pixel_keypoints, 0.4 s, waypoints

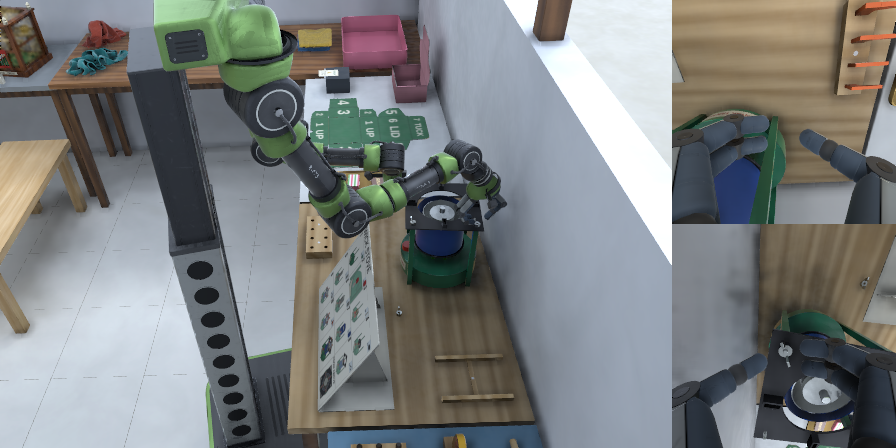R 393 -10 1632, 3 76 65, -98 16 -14, 32, tips 0 -25 130, 12 24 131, -12 24 130. L 176 -61 1871, 4 76 65, 14 -65 75, 30, tips 0 24 130, 12 -23 131, -12 -23 130. Base. Camera 1327, -4 -76 -65

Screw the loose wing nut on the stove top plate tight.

R645446506646496505631499507t500505500i500495500m500495500 Lt500501500i500500500m500500500 B500500500
